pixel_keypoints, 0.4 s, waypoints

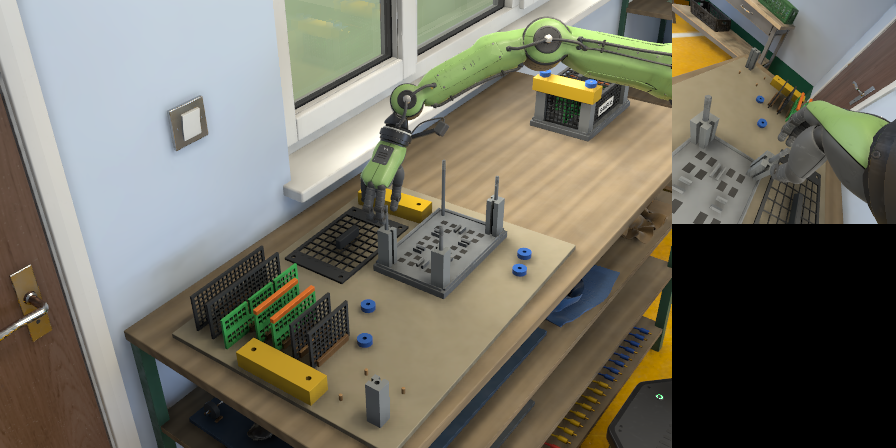R 101 -25 1621, 6 83 55, -59 47 -65, 38, tips 15 20 124, 24 73 125, 6 74 126, -10 40 66. Base. Camera 1037, -6 -83 -55

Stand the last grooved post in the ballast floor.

R548379488556449487542467490t500500500i500500500m500500500r500500500 B500500500
